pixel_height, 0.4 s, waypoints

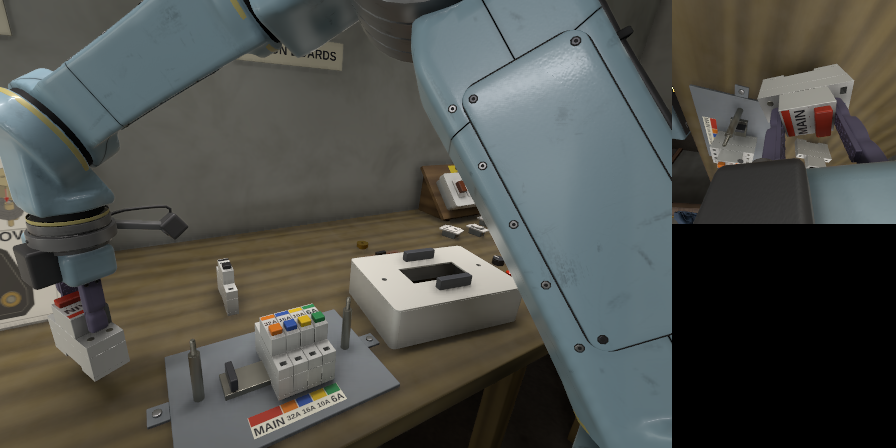R -247 233 298, 0 100 -1, -85 0 53, 45. Camera 333, 2 35 94, 100 -6 0

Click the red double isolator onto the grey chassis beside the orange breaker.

R091270161500552500490
